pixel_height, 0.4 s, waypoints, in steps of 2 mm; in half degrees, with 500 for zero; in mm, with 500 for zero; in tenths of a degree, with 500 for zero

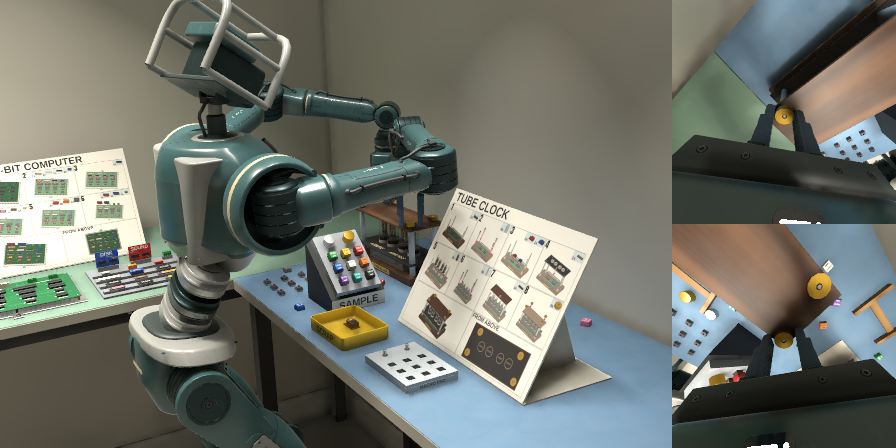R 141 558 1880, 0 100 0, 99 0 -11, 32. L 106 557 2098, -1 100 1, -41 0 -91, 26. Base. Camera 1512, -2 28 96, 100 5 0

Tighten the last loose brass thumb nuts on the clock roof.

R410220477500592500483 L389196477500592501487 B500500500
